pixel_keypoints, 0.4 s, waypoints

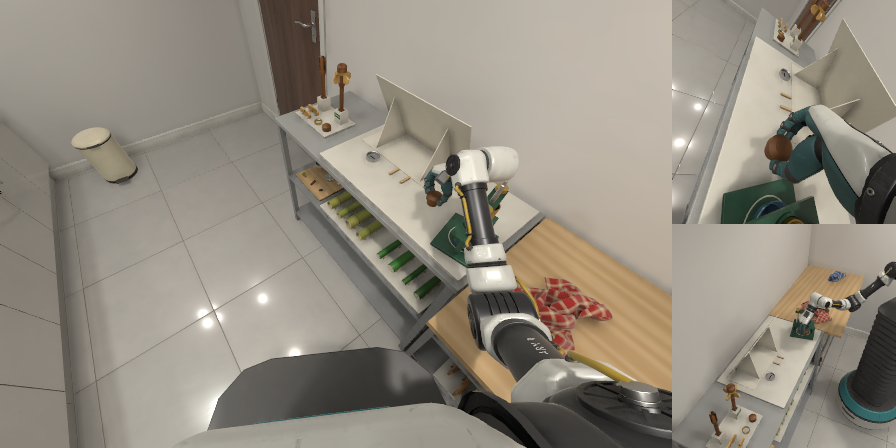R 292 -85 764, 1 60 80, -29 -76 58, 38, tips 15 19 124, 25 71 125, 7 71 125, -10 40 58, -21 40 53. Base. Camera 705, 0 -61 -80

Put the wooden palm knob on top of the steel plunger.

R647369356631437379620422371t502526493i498487497m499487496r500501498l500502498 B500500500
